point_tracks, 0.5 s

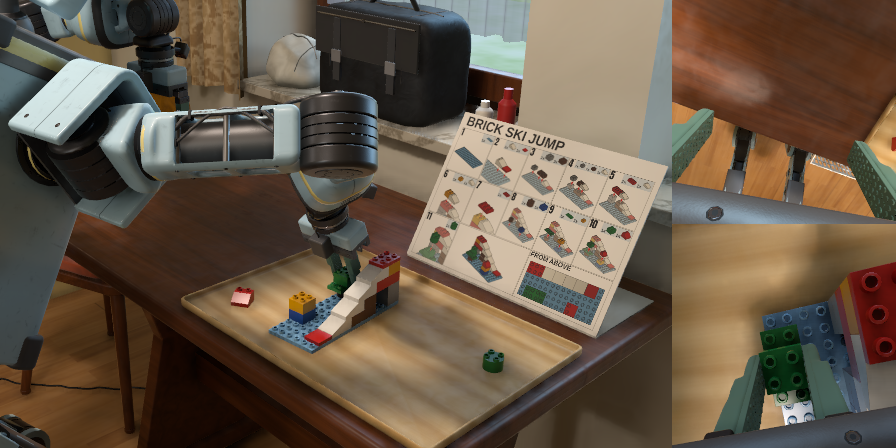R 18 85 1467, 23 74 63, 76 27 -59, 31. L -329 -179 1582, -2 92 39, 80 25 -55, 110. Base. Camera 711, 2 -92 -39
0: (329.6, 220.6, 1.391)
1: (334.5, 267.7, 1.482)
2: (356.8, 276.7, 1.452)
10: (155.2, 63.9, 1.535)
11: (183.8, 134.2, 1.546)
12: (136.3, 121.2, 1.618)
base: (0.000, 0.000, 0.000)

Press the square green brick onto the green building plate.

0: (329.7, 220.4, 1.392)
1: (332.1, 266.7, 1.485)
2: (359.2, 277.6, 1.449)
10: (155.3, 63.9, 1.535)
11: (183.8, 134.3, 1.547)
12: (136.4, 121.2, 1.618)
